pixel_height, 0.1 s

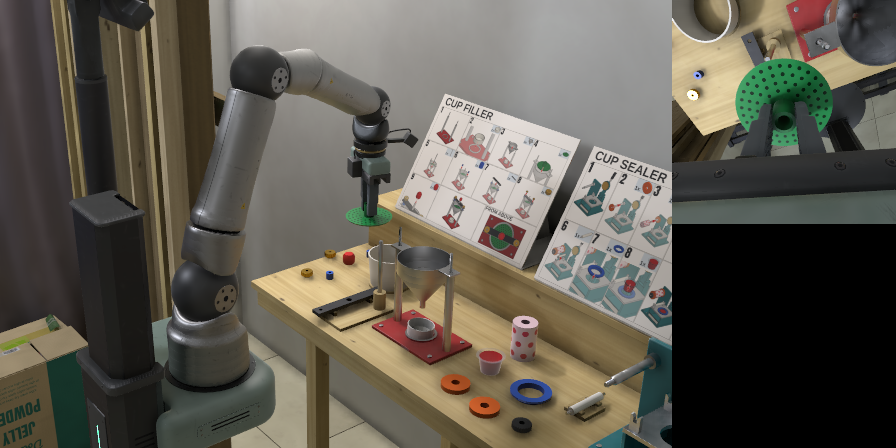R 72 809 1889, 0 100 0, 34 0 -94, 21. Camera 1075, 0 41 91, 100 0 0

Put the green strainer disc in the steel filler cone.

R386203286500500500480
